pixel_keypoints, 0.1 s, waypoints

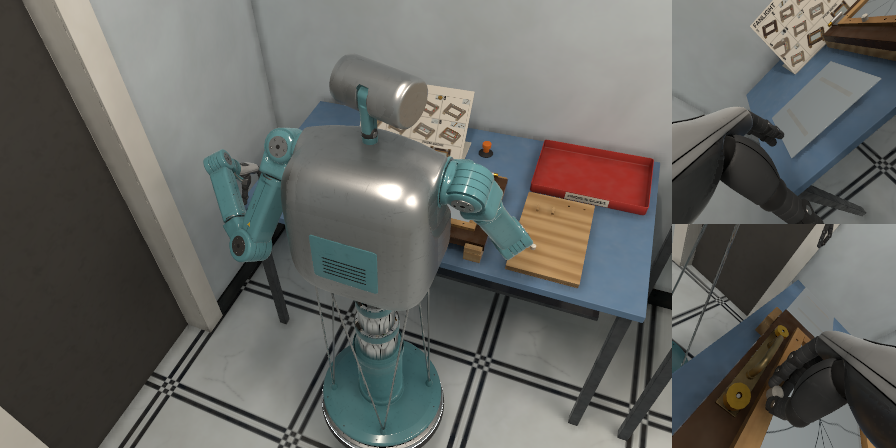R 296 -44 1821, 9 69 72, -90 -24 35, 8, tips 15 33 124, 24 56 126, 6 56 125. L -273 -113 1826, 9 69 72, -42 68 -60, 96, tips 15 12 123, 21 -106 124, 4 -106 125. Base. Camera 1401, -9 -69 -72

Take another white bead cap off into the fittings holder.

R588436496590477498584476496t502514496i498491497m500494497 L410407500 B500500500
